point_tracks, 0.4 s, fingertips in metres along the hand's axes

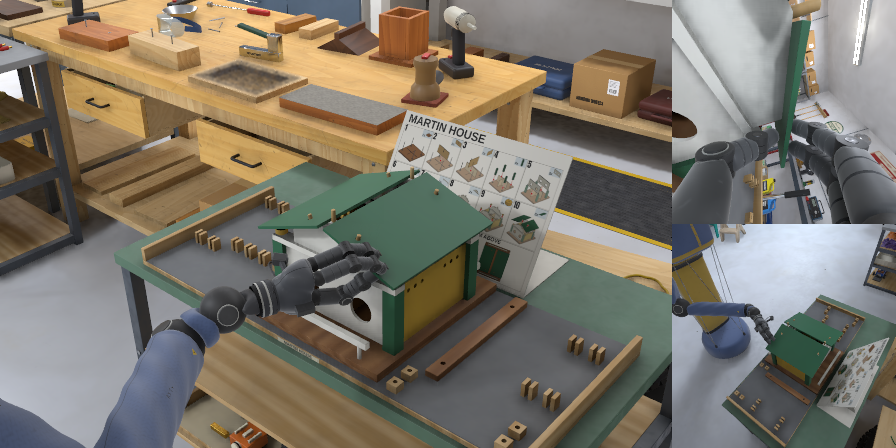R 61 78 1422, 93 -23 30, 7 -66 -75, 12, tips 0 -18 176, 15 17 179, -15 17 178. Base. Camera 968, -3 -87 -49
0: (305.0, 286.2, 1.386)
1: (369.3, 274.0, 1.434)
2: (371.3, 262.4, 1.410)
3 thumb: (0.000, -0.018, 0.176)
4 index: (0.015, 0.017, 0.179)
5 middle: (-0.015, 0.017, 0.178)
base: (0.000, 0.000, 0.000)

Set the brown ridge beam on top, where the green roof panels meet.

0: (302.2, 286.7, 1.384)
1: (366.6, 275.0, 1.434)
2: (368.7, 262.3, 1.407)
3 thumb: (0.000, -0.019, 0.176)
4 index: (0.015, 0.019, 0.178)
5 middle: (-0.015, 0.019, 0.178)
